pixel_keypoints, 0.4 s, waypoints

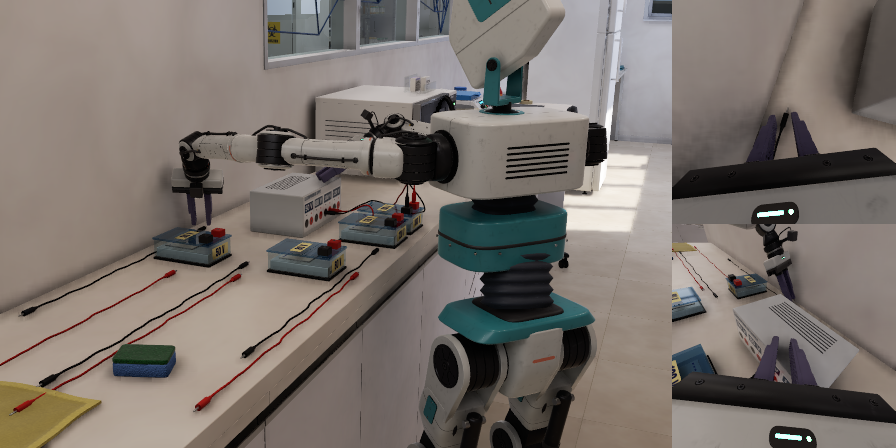R -37 -135 2294, -81 56 -18, -38 -25 89, 20. L -366 -13 2208, -5 70 71, 100 2 5, 28. Base. Camera 1538, 1 -96 -27

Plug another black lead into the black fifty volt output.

R520393500 L362454502374502502357501502 B500500500
